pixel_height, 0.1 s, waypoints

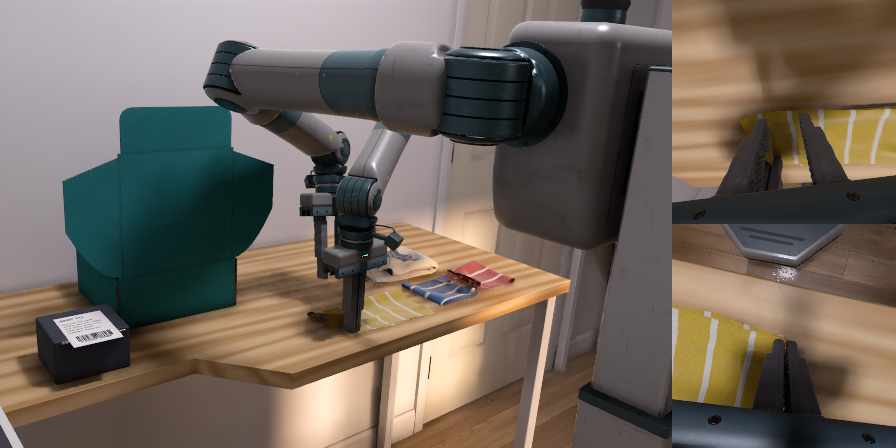R 63 533 1161, 2 100 2, -73 3 -68, 3. L 18 470 1282, 7 97 -25, 78 10 62, 36. Base. Camera 547, 2 27 96, 100 -6 0

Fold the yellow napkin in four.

R352326009500501500502 L330271076501500501500 B500501500
